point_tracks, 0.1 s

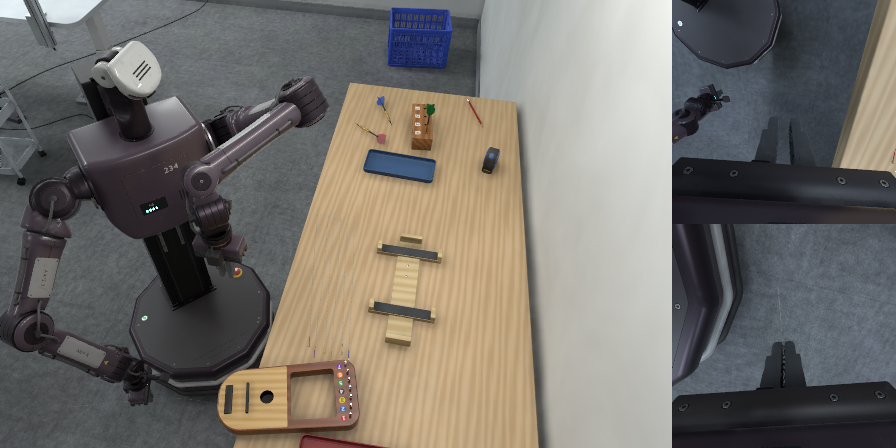R -594 552 1591, 0 66 75, 11 75 -65, 2. L -264 115 1213, 1 67 74, 98 15 -14, 12. Camera 1879, 1 -66 -75
0: (137.0, 380.8, 1.501)
1: (148.6, 393.4, 1.598)
2: (147.6, 400.0, 1.584)
10: (217.2, 238.4, 1.124)
11: (232.3, 271.3, 1.211)
12: (220.0, 269.2, 1.216)

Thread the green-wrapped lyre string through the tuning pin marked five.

0: (135.1, 377.8, 1.486)
1: (146.9, 390.2, 1.585)
2: (145.8, 398.0, 1.568)
10: (215.6, 232.8, 1.109)
11: (231.0, 266.5, 1.196)
12: (218.5, 264.4, 1.201)
